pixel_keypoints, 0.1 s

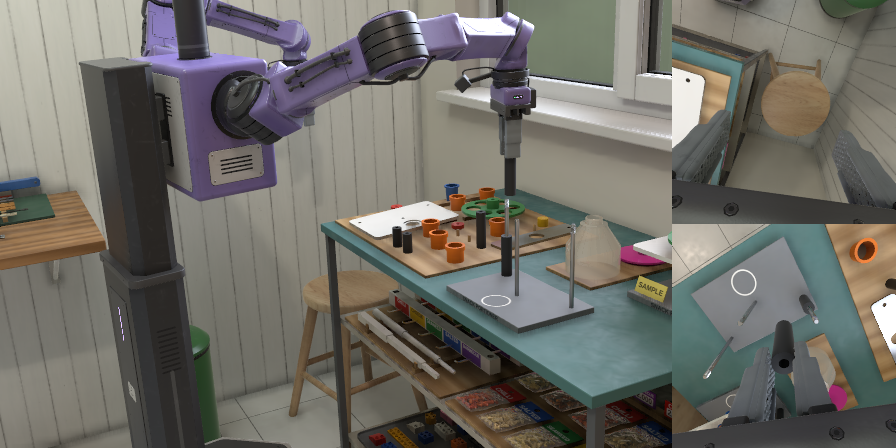R 331 -141 1546, 7 95 30, -11 -29 95, 21. L -96 -278 2147, 7 95 30, -51 -22 83, 94. Base. Camera 634, -7 -95 -30

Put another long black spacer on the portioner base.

R682309468683407474681404462 L459274500453338500473346500 B500500500
